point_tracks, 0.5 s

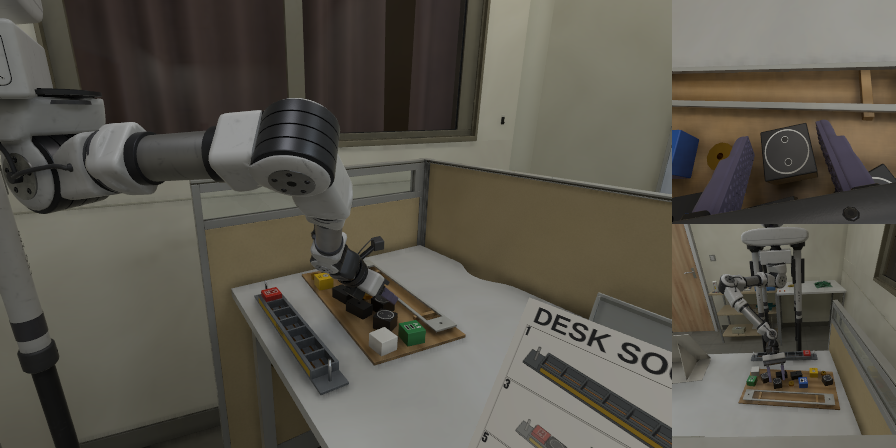R 115 171 896, 58 49 65, 64 23 -74, 54. Base. Camera 480, -1 -96 -29
0: (355.4, 273.4, 0.817)
1: (371.3, 287.5, 0.923)
2: (393.5, 298.8, 0.868)
base: (0.000, 0.000, 0.000)

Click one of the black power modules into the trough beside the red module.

0: (354.9, 276.1, 0.819)
1: (371.0, 289.8, 0.925)
2: (393.0, 301.1, 0.870)
